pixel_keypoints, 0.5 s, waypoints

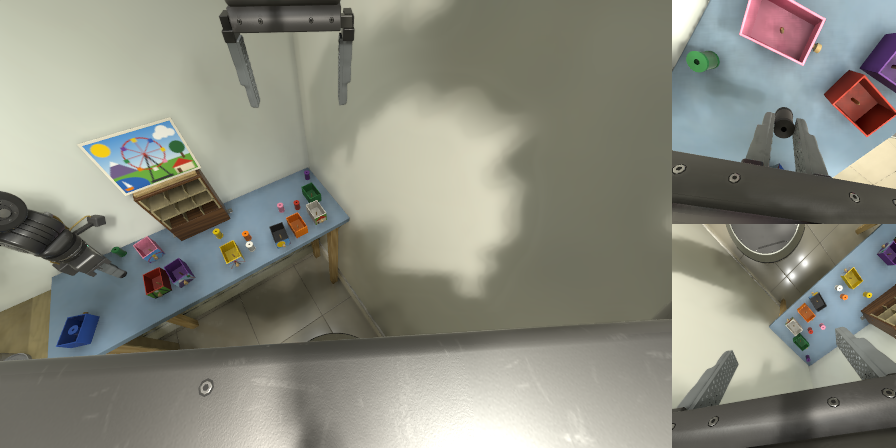R -52 -178 306, 0 55 84, -100 5 -3, 110. L -626 130 631, 0 55 84, 88 41 -26, 22. Base. Camera 672, 0 -55 -83

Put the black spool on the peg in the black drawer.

R444121502 L321504518351543513346532516 B500500500
